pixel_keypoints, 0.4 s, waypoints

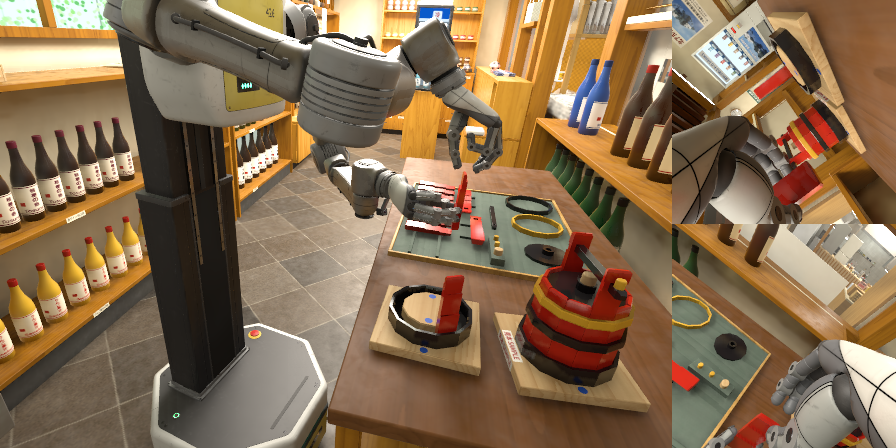R 262 -121 775, -6 91 41, 97 16 -20, 21, tips 15 32 134, 26 69 136, 7 69 135, -11 44 71. L 246 -29 822, 97 14 -21, 25 -40 88, 27, tips 15 -30 134, 25 -74 135, 7 -73 135, -11 -47 60. Base. Camera 1267, 4 -90 -43

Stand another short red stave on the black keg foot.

R638342527618430520635433523t500504500i500494500m500495500r500500499 L558467500615474492615483508t498485496i499508498m499508497r500501500 B500500500
